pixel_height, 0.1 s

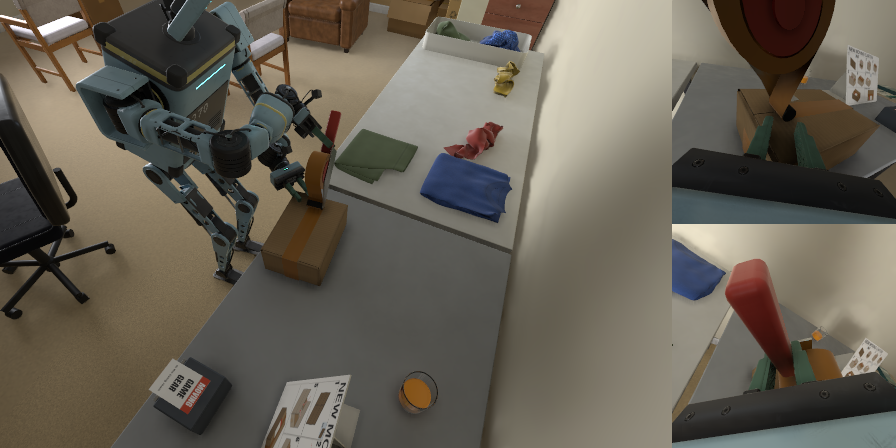R -1 637 831, 70 33 -63, -22 -75 -63, 22. L -84 788 757, 60 17 -78, -79 -1 -62, 31. Base. Camera 905, 2 78 63, 100 -3 0

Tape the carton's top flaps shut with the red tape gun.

R332140262499500501478 L303196107502500503501 B500500500
